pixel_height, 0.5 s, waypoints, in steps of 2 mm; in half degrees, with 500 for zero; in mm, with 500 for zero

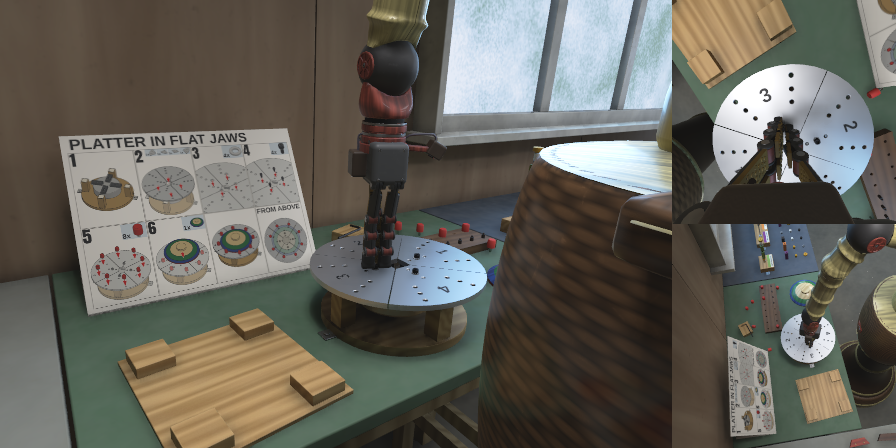R 70 268 654, 0 100 0, -18 0 98, 3. Camera 1202, 1 32 95, 100 -3 0

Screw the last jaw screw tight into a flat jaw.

R376254468499587499498
